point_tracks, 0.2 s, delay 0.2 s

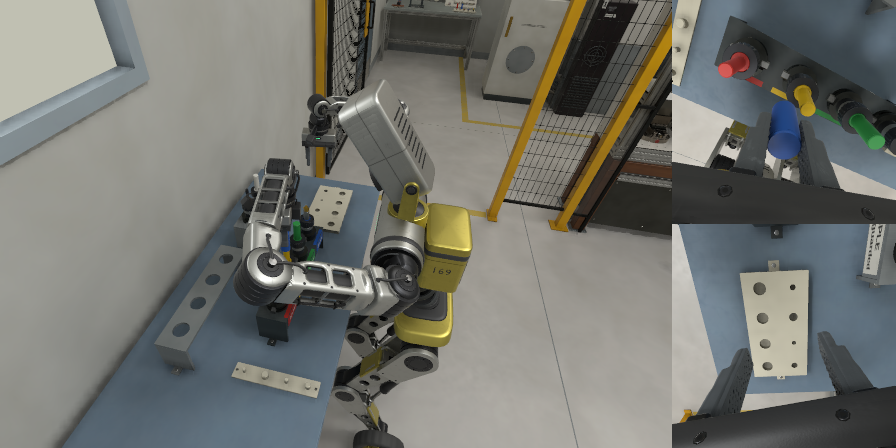R -61 -220 1310, -3 75 66, -100 -5 1, 62. L -137 38 989, -3 76 65, -1 -65 76, 25. Base. Camera 980, 3 -75 -66
0: (317.9, 130.3, 1.231)
1: (329.4, 161.8, 1.309)
2: (306.4, 160.6, 1.310)
10: (281.3, 201.4, 0.911)
11: (284.8, 231.5, 1.006)
12: (283.2, 242.9, 0.972)
base: (0.000, 0.000, 0.000)

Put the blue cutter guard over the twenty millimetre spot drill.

0: (317.8, 130.2, 1.230)
1: (329.3, 161.7, 1.309)
2: (306.3, 160.5, 1.310)
10: (291.9, 178.4, 0.984)
11: (295.1, 209.4, 1.076)
12: (292.7, 216.8, 1.050)
